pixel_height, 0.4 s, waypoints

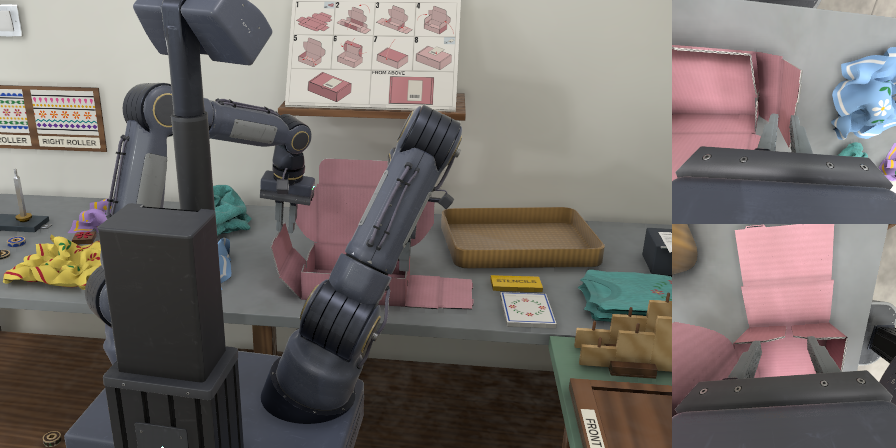R 148 723 1507, 1 100 2, -13 2 -99, 63. L -117 656 1538, -9 99 14, -98 -11 16, 16. Base. Camera 801, 0 39 92, 100 1 0

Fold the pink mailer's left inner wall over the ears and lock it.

R404261068498500501501 L251234117497505485500 B500500500
